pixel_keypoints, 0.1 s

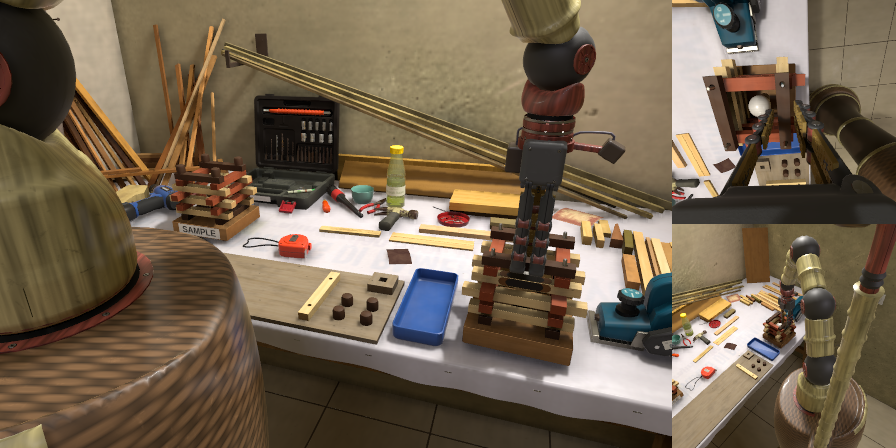R 286 45 713, 3 92 40, -40 38 -84, 33. Base. Camera 503, -3 -92 -40

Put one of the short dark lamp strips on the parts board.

R702429501691540482690549521 B500500500
